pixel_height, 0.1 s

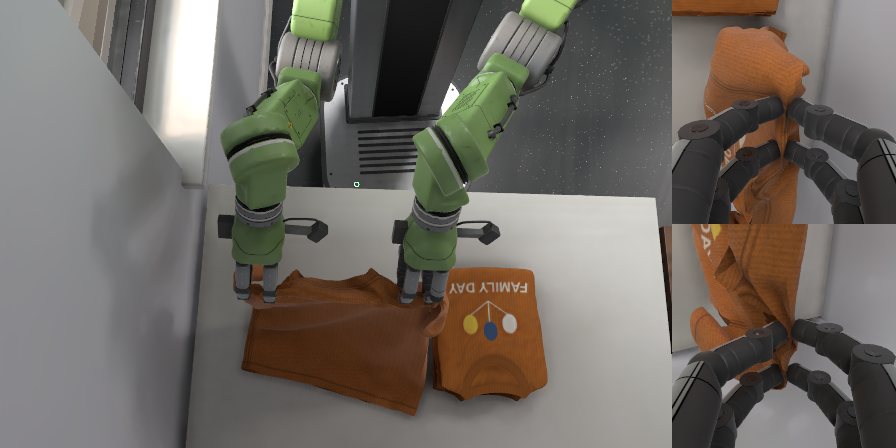R -113 877 132, -10 86 -50, 1 -50 -86, 0, tips 18 -4 148, 18 12 148, -18 8 148, -18 -7 148. L 116 877 124, -7 86 -51, -1 -51 -86, 0, tips 18 9 146, 18 -7 147, -18 -9 147, -18 7 147. Base. Camera 1203, 0 97 25, 100 0 0

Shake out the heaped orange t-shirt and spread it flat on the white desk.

R252297364491500502500t500527483i500461476m500463475r500537475 L418302363492500501499t501477487i500534478m500535477r500465476 B500500500
